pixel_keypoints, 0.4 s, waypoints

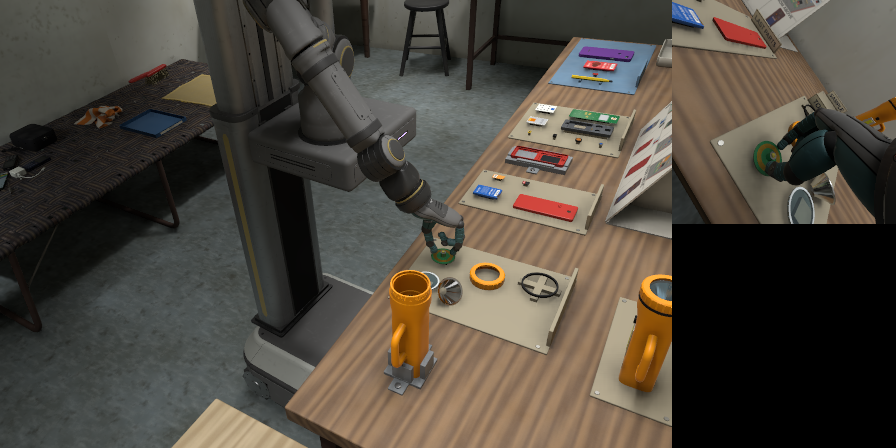R 196 45 1012, 9 81 58, 96 10 -27, 11, tips 12 22 104, 13 56 105, 5 36 62. Camera 1460, -8 -80 -59

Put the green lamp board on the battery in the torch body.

R608457505595537506616540504t500501500i500499500m500500500
